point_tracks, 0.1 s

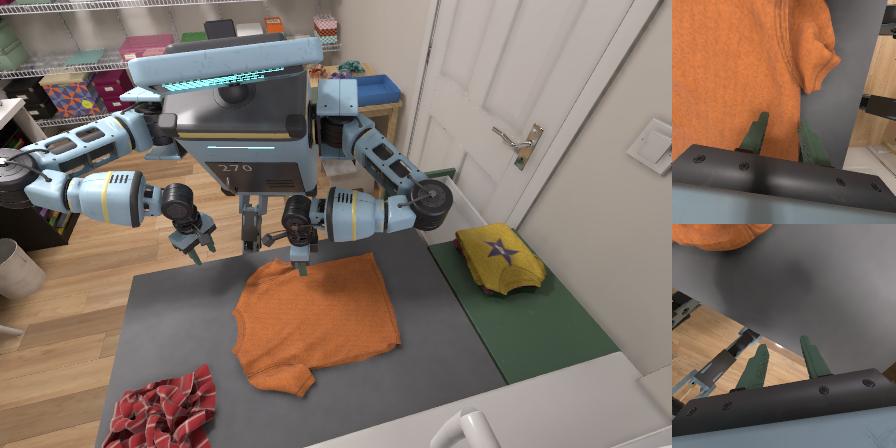R -386 90 914, 1 69 72, -52 62 -59, 44. L -93 119 899, -1 68 73, 0 -73 68, 42. Base. Camera 1553, 0 -69 -73
0: (189.4, 225.5, 0.827)
1: (211.9, 246.3, 0.933)
2: (195.1, 261.1, 0.895)
10: (299.7, 236.9, 0.812)
11: (303.6, 255.4, 0.921)
12: (302.1, 273.0, 0.878)
base: (0.000, 0.000, 0.000)

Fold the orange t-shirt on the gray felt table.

0: (189.5, 225.3, 0.827)
1: (211.9, 246.1, 0.933)
2: (195.1, 260.9, 0.895)
10: (299.7, 236.7, 0.812)
11: (303.5, 255.1, 0.921)
12: (302.0, 272.8, 0.878)
base: (-0.006, 0.028, 0.054)
